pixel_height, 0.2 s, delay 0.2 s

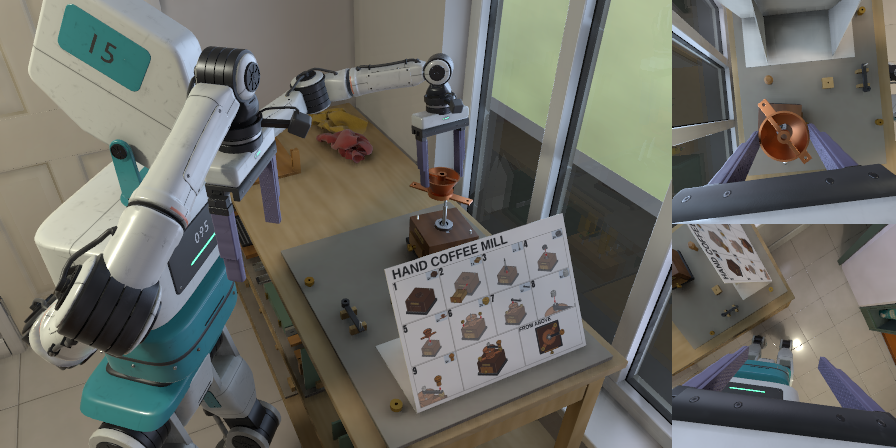R -142 517 659, 0 100 0, -28 0 -96, 128. L 225 745 1182, 7 98 -17, -90 -1 -43, 86. Base. Camera 1001, -3 60 80, 100 4 0

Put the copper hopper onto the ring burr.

R254241484 L446188213500491499493 B500500500
